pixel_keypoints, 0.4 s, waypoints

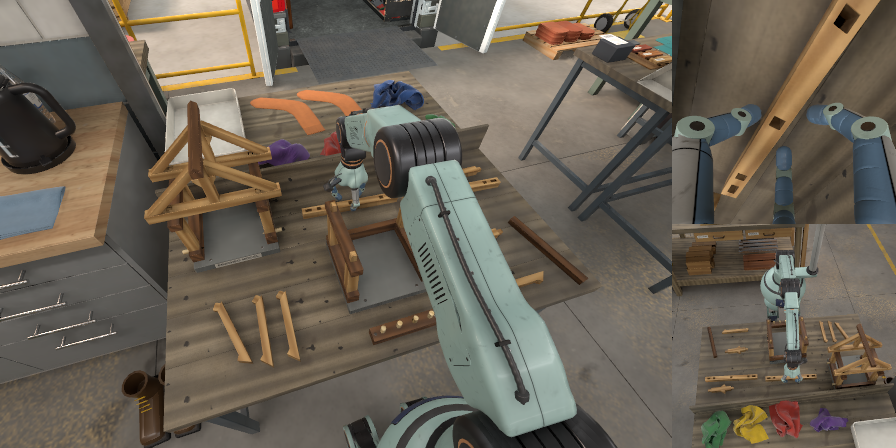R 44 -78 957, 1 60 80, -24 -77 59, 52, tips 0 -34 147, 29 17 146, -29 17 146. Base. Head -17 53. Camera 1526, 0 -61 -80

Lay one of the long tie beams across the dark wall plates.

R514425515516479514510454513t500500500i500500500m500500500 B500500500
